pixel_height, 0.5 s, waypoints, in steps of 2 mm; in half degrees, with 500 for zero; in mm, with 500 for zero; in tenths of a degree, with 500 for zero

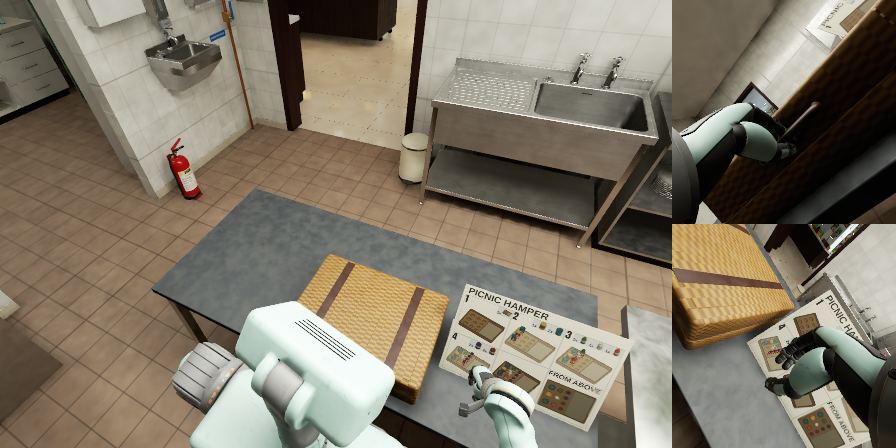R 305 933 346, 0 100 0, 13 0 99, 22, tips 13 22 104, 18 56 105, 3 57 105. L -42 1065 463, 32 72 62, -33 70 -64, 0, tips 13 -36 104, 18 -46 105, 4 -42 105. Base. Camera 1944, -3 70 71, 100 5 0

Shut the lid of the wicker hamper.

R473388506500500500501t500500500i500501500m500500500 L337368440500500500522t500514500i500488500m500486501 B500500500
